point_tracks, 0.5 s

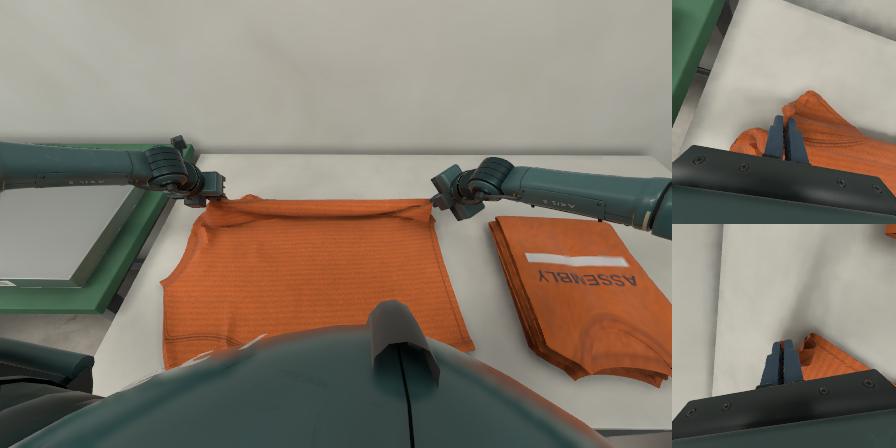R 251 -57 693, -11 10 99, 54 84 -3, 4. L -303 -69 690, -2 14 99, 100 -4 3, 5. Base. Head 10 50. Camera 1378, 0 -64 -77
0: (462.6, 189.6, 0.574)
1: (432.9, 196.1, 0.693)
2: (438.2, 204.1, 0.692)
10: (189.1, 181.7, 0.571)
11: (218.2, 195.2, 0.690)
12: (208.0, 195.6, 0.690)
base: (0.000, 0.000, 0.000)
head: (0.176, 0.873)

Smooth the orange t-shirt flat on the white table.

0: (463.1, 210.6, 0.571)
1: (433.6, 214.2, 0.690)
2: (438.2, 221.3, 0.689)
10: (189.2, 202.0, 0.577)
11: (219.2, 214.8, 0.694)
12: (208.4, 214.9, 0.694)
